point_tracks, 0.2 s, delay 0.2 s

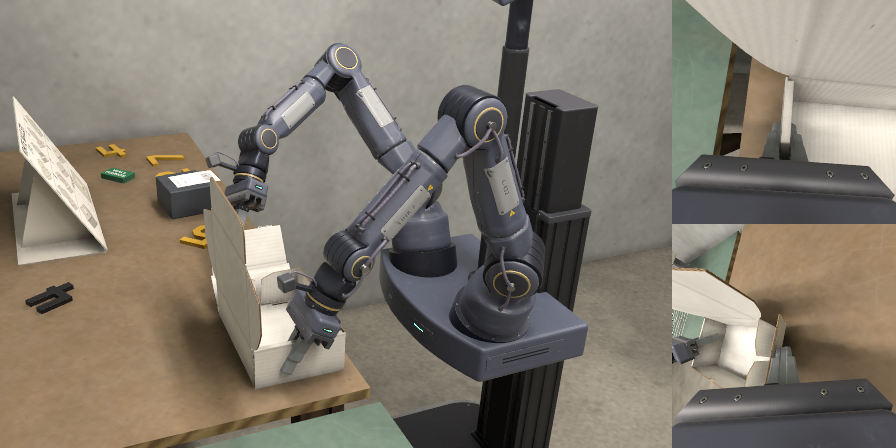R -212 31 1616, -20 94 -29, -57 12 81, 0. L -86 243 1357, -48 85 20, -37 -41 83, 9. Base. Camera 844, 2 -90 -43
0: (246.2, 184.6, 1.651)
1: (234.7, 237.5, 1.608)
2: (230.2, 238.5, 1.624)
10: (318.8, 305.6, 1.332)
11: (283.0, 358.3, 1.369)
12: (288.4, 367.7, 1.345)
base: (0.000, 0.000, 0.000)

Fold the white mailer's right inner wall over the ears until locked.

0: (246.5, 184.8, 1.647)
1: (239.9, 236.6, 1.588)
2: (226.3, 240.0, 1.636)
10: (318.7, 305.4, 1.333)
11: (283.8, 359.5, 1.365)
12: (287.5, 366.0, 1.349)
